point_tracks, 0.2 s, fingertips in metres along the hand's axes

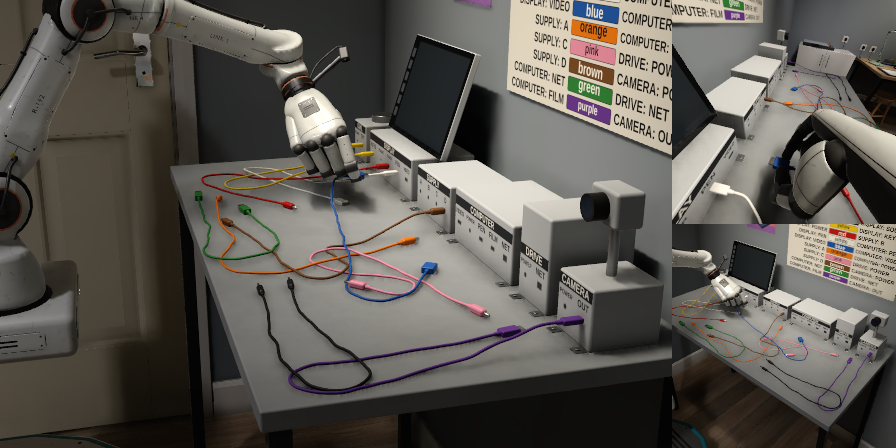R 36 -84 1823, 42 83 36, 13 33 -93, 5, tips 26 48 154, 26 84 156, 9 64 88, -14 62 78, -32 60 71. Base. Camera 1327, -1 -95 -31
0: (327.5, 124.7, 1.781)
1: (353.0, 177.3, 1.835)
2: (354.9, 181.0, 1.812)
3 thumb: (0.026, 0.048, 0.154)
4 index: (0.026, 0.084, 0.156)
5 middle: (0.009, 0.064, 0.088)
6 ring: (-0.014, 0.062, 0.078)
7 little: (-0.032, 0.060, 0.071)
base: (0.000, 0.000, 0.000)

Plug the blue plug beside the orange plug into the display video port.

0: (345.2, 127.4, 1.787)
1: (369.5, 179.7, 1.841)
2: (371.8, 182.6, 1.823)
3 thumb: (0.027, 0.056, 0.151)
4 index: (0.027, 0.075, 0.152)
5 middle: (0.009, 0.064, 0.089)
6 ring: (-0.015, 0.062, 0.077)
7 little: (-0.031, 0.060, 0.071)
